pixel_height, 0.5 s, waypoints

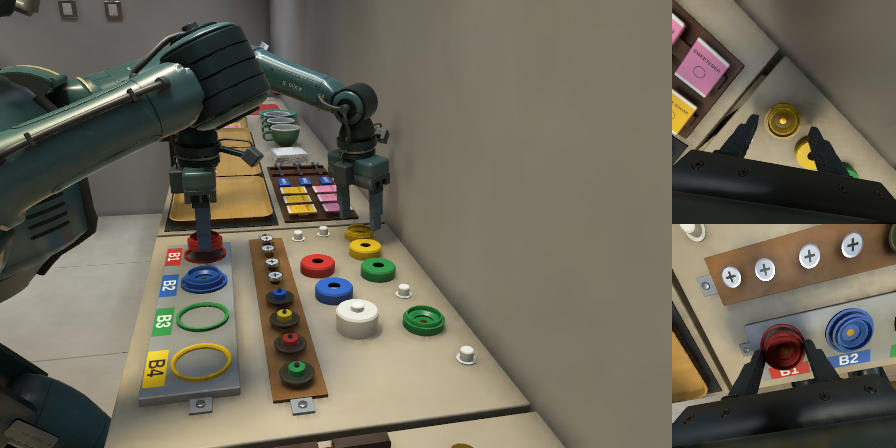R -206 343 808, 0 100 0, 21 0 -98, 55. L 51 351 922, 8 100 6, 67 0 -74, 69. Base. Camera 391, 1 37 93, 100 -2 0

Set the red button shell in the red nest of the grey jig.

R203235045500500500494 L359217041
